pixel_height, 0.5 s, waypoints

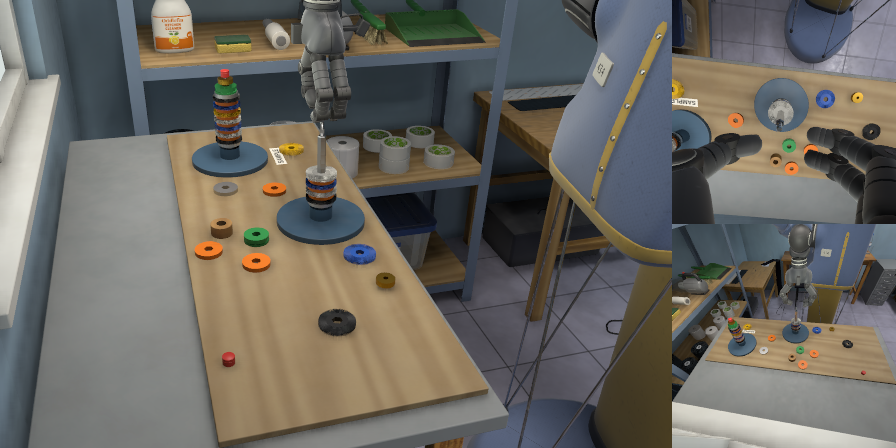R -19 428 1105, -1 100 -1, 32 -1 -95, 51, tips 0 -37 161, 15 36 162, -15 36 163. Base. Camera 668, 1 51 86, 100 -2 0

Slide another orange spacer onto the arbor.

R282164175501471499501t500500500i500500501m500500500 B500500499
